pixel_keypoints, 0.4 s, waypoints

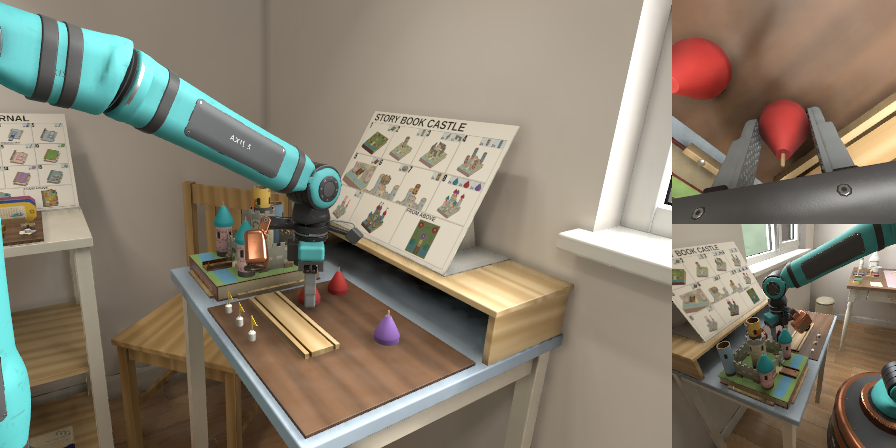R -53 141 892, -4 96 29, 6 29 -96, 43. Camera 415, 4 -96 -29

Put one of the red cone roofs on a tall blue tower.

R474488488473567485473584491
